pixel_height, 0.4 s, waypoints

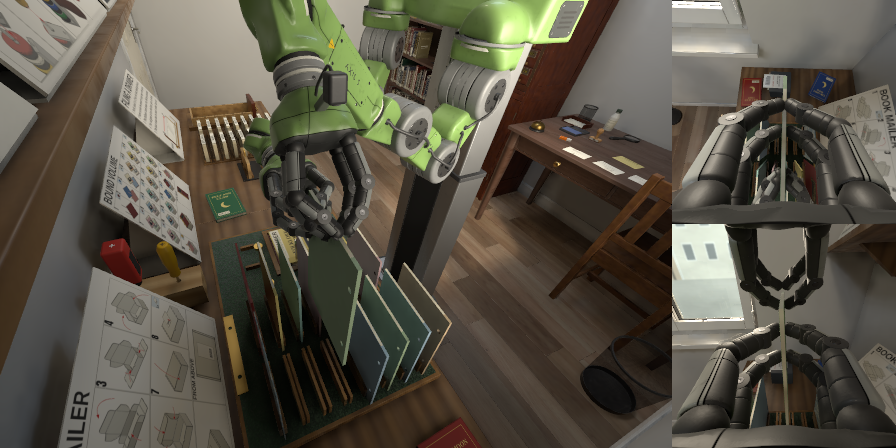R -20 280 326, 40 0 -92, -92 0 -40, 0, tips 18 -8 146, 18 7 146, -18 7 146, -18 -8 146. L 12 230 256, 27 74 -61, -92 0 -40, 0, tips 18 7 146, 18 -6 146, -18 -8 147, -18 9 147. Base. Camera 695, 3 66 75, 100 -5 0

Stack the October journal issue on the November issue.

R311218415500500500501t500523486i500467477m500467478r500534478 L335225466500500500509t500507501i500493501m500494499r500504499 B500500500
